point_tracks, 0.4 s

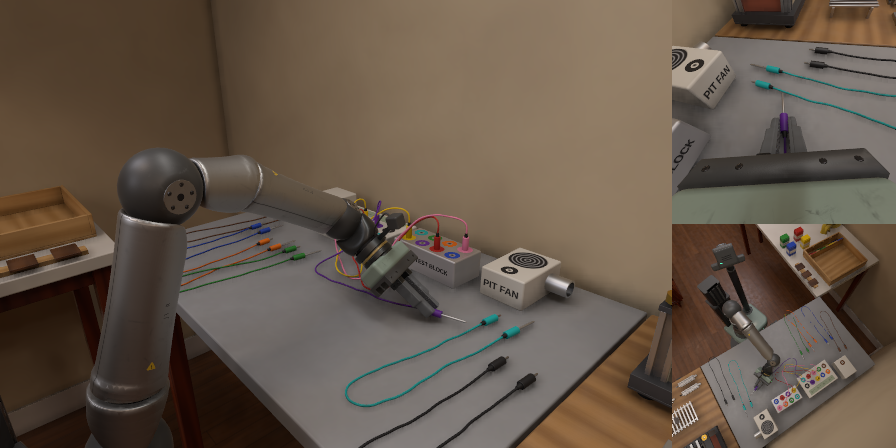R 164 146 822, 70 70 -16, -53 35 -77, 11. Base. Camera 469, -3 -93 -37
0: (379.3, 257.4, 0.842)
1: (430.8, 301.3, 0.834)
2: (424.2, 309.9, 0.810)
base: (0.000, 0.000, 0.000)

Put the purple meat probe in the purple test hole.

0: (390.2, 214.2, 0.776)
1: (423.4, 269.7, 0.812)
2: (417.3, 276.4, 0.801)
